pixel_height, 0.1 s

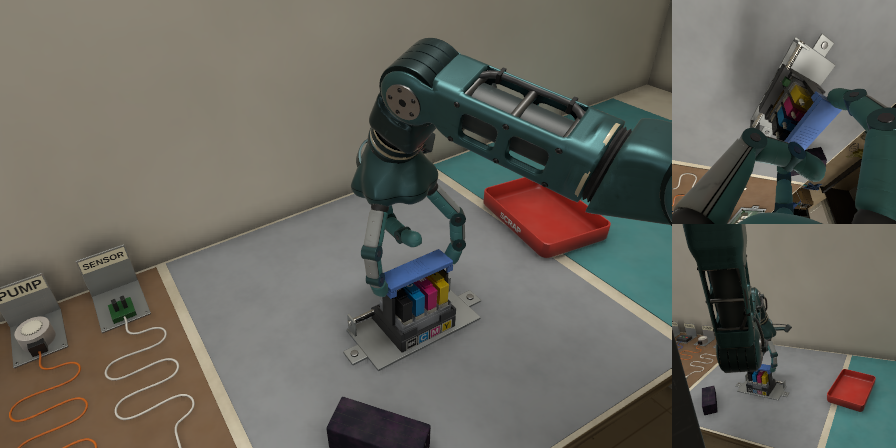R 51 443 526, 8 99 -14, 48 -16 -86, 82, tips 0 30 105, 51 29 153, -52 30 152. Base. Camera 541, -4 59 81, 100 7 0

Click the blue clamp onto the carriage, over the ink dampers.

R402262090500500500485t500500500i474485496m526485497 B500500500
